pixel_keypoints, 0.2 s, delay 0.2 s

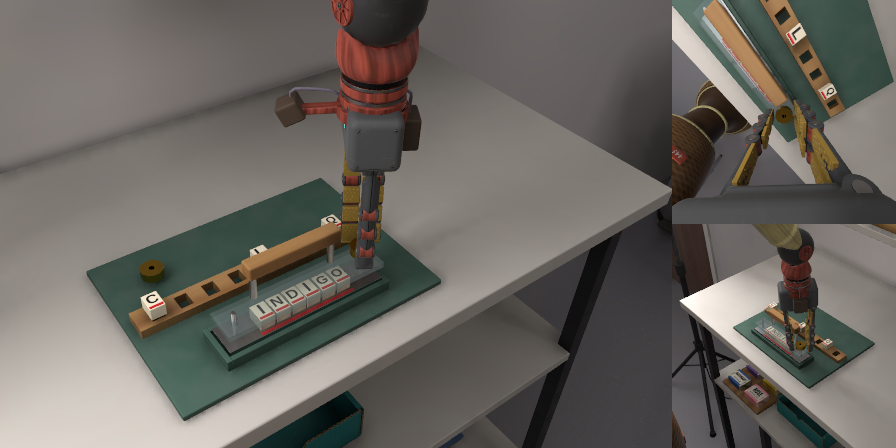R 30 17 797, -3 77 64, -6 -64 77, 33. Camera 597, 3 -77 -64

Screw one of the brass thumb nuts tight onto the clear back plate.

R532388500538537510513507491
